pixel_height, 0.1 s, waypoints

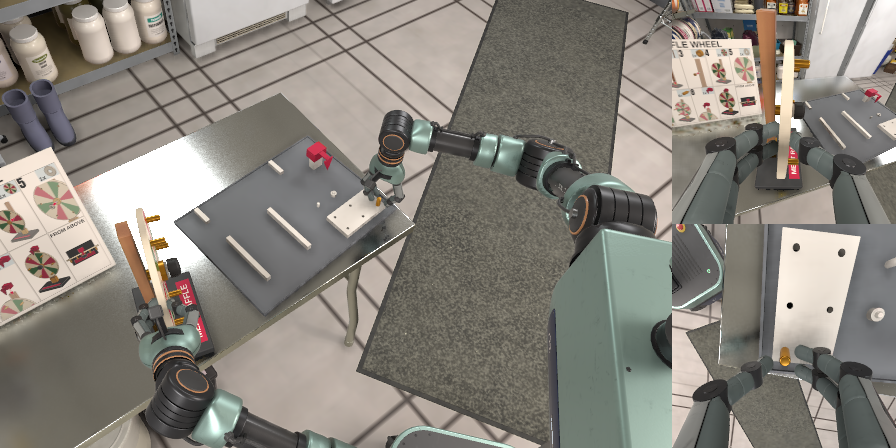R 196 1079 854, 0 100 0, -80 0 60, 23, tips 0 -20 146, 12 20 147, -12 19 147. L -226 855 418, -32 48 81, 93 -1 37, 7, tips 0 13 145, 12 -11 146, -12 -12 146. Base. Camera 1127, 6 81 58, 100 -8 0

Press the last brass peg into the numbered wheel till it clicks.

R380197046500500500499t500500500i500500500m500500500 L163307271500500500493t500487494i500509497m500510496 B500500500
